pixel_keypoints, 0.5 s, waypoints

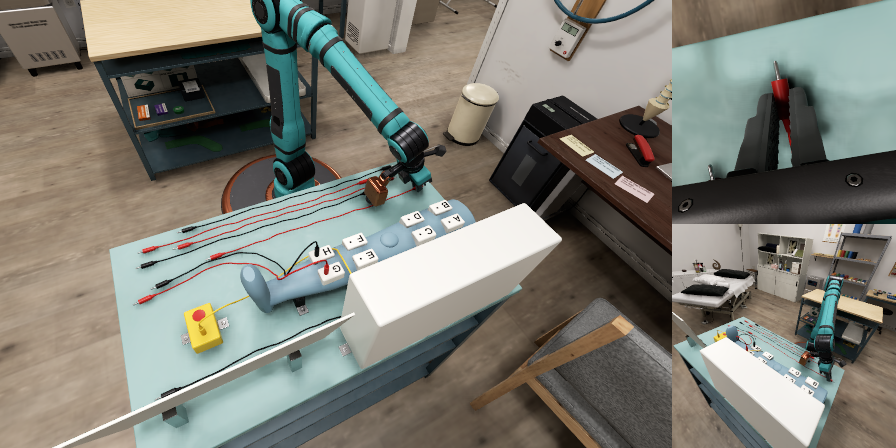R 257 -120 1111, 31 41 86, 46 72 -51, 10. Base. Camera 1651, 7 -61 -79

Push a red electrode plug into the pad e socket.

R574389376564443365569448368
